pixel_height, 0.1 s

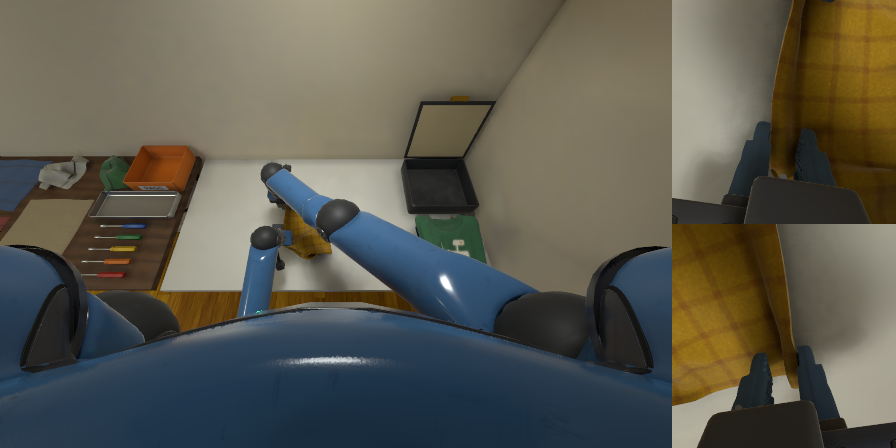R -191 763 473, 0 99 13, -100 0 1, 24. L -191 769 337, 1 91 42, 100 -1 -1, 24. Base. Head 0 63. Camera 796, 0 89 45, 100 0 0

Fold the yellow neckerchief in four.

R287204035500500500504 L284236030500500500504 B500500500
